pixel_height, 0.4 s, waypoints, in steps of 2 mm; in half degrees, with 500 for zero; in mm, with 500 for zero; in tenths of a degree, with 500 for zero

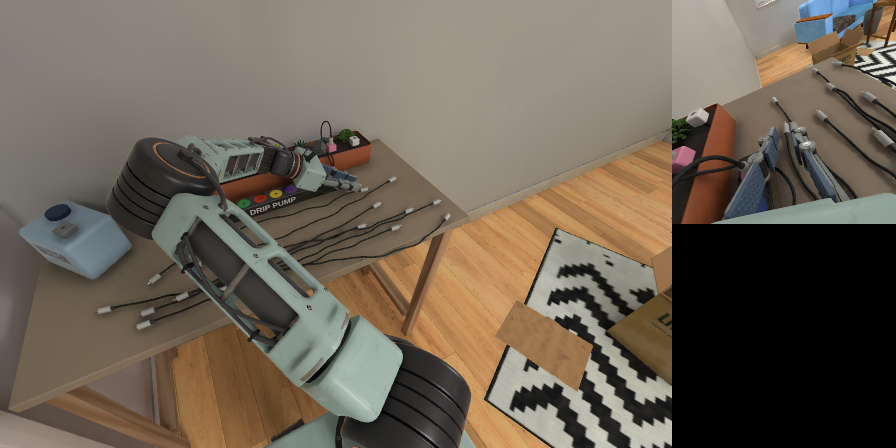R 44 522 678, 78 53 33, 34 9 -94, 22. Base. Camera 1349, 0 71 70, 100 0 0

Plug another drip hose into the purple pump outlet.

R359185403500498500496 B500500500
